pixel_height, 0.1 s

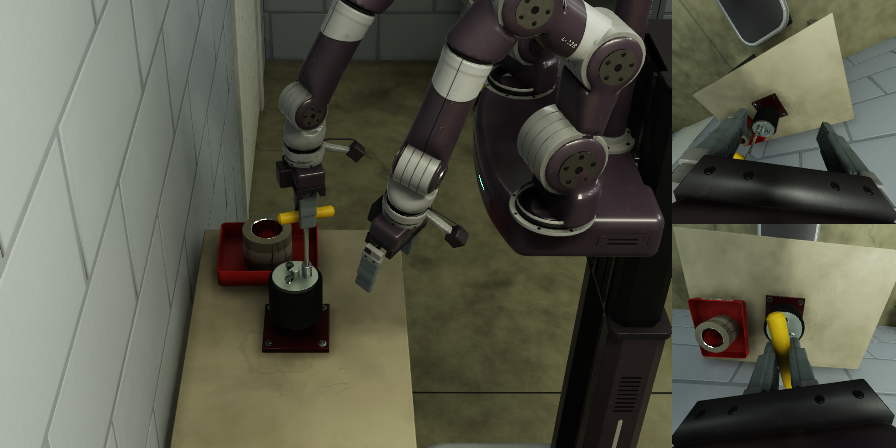R -49 1098 1440, 0 100 0, 27 0 -96, 19. L 81 1041 1247, -18 96 22, -61 6 -79, 94. Base. Camera 1367, 0 61 79, 100 0 0

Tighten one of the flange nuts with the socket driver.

R304216269500547500481 L384262327 B500500500
